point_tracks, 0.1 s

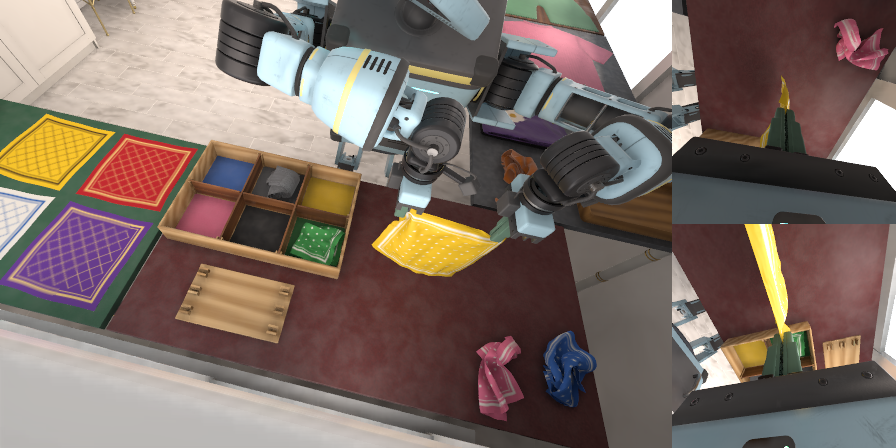R 133 -29 616, -7 50 86, -22 83 -51, 2. L 327 21 612, -9 51 85, -20 83 -52, 1. Base. Camera 793, 9 -51 -86
0: (418.4, 170.0, 0.513)
1: (400.8, 204.3, 0.622)
2: (399.6, 212.9, 0.611)
10: (535.8, 199.1, 0.510)
11: (497.1, 238.1, 0.607)
12: (496.3, 229.2, 0.618)
base: (0.000, 0.000, 0.000)

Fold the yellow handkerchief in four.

0: (418.6, 168.1, 0.518)
1: (401.1, 202.8, 0.626)
2: (400.0, 210.6, 0.616)
10: (534.6, 197.3, 0.516)
11: (496.0, 235.5, 0.613)
12: (495.4, 227.2, 0.624)
